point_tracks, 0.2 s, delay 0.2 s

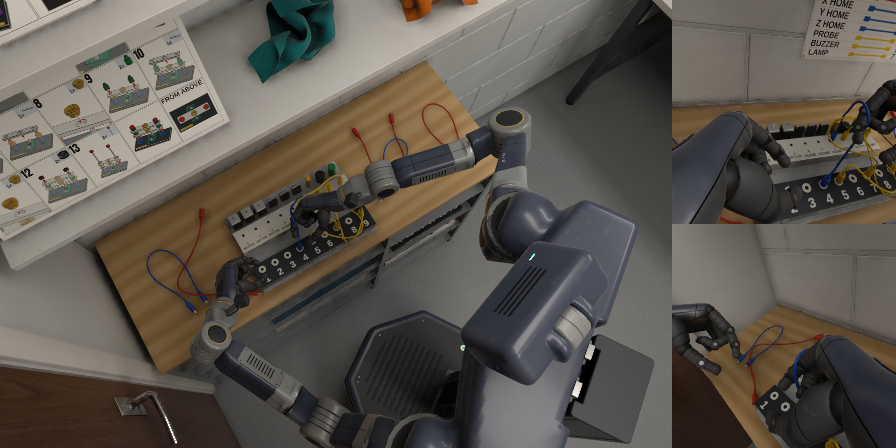R -78 29 1296, -36 84 40, -88 -45 15, 12, tips 15 28 124, 15 67 125, 6 43 74, -10 41 66, -21 39 60. L -181 108 1278, 60 -15 79, 54 80 -26, 11, tips 15 -28 124, 15 -65 126, 6 -43 74, -10 -41 66, -22 -39 60. Base. Camera 1444, 1 -32 -95
0: (319.8, 191.5, 1.248)
1: (307.9, 238.4, 1.293)
2: (296.2, 232.3, 1.298)
3: (0.015, 0.028, 0.124)
4: (0.015, 0.067, 0.125)
5: (0.006, 0.043, 0.074)
6: (-0.010, 0.041, 0.066)
7: (-0.021, 0.039, 0.060)
10: (218.4, 280.8, 1.183)
11: (261.2, 274.5, 1.274)
12: (254.4, 263.5, 1.282)
13: (0.015, -0.028, 0.124)
14: (0.015, -0.065, 0.126)
15: (0.006, -0.043, 0.074)
16: (-0.010, -0.041, 0.066)
17: (-0.022, -0.039, 0.060)
base: (0.000, 0.000, 0.000)

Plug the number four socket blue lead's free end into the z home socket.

0: (320.5, 191.0, 1.244)
1: (308.2, 237.8, 1.290)
2: (296.9, 231.9, 1.294)
4: (0.016, 0.065, 0.125)
6: (-0.010, 0.041, 0.067)
10: (219.1, 281.0, 1.183)
11: (261.8, 274.6, 1.273)
12: (255.0, 263.6, 1.281)
13: (0.015, -0.029, 0.125)
16: (-0.010, -0.041, 0.065)
17: (-0.021, -0.039, 0.060)
base: (0.007, 0.007, -0.038)
